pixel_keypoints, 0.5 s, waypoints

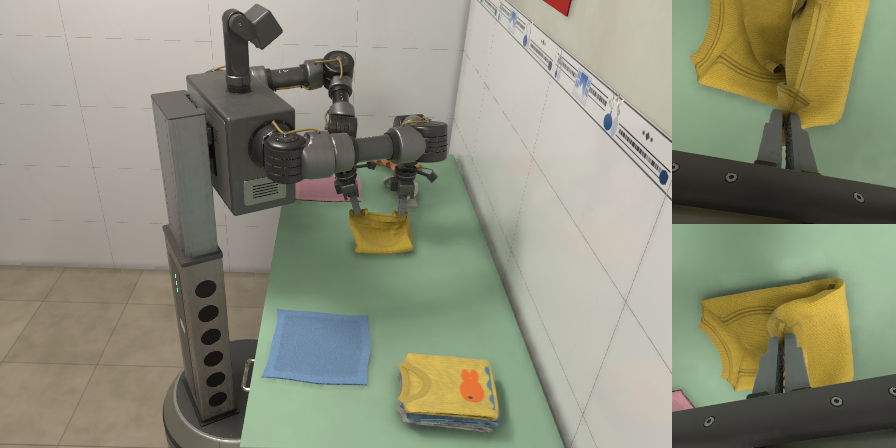R 212 -44 1876, -3 85 53, 3 53 -85, 4. L 67 -47 1869, 27 81 52, 3 53 -85, 6. Base. Camera 1838, 3 -85 -53

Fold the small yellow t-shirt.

R569431496565478494566482498 L511430497521480500521476495
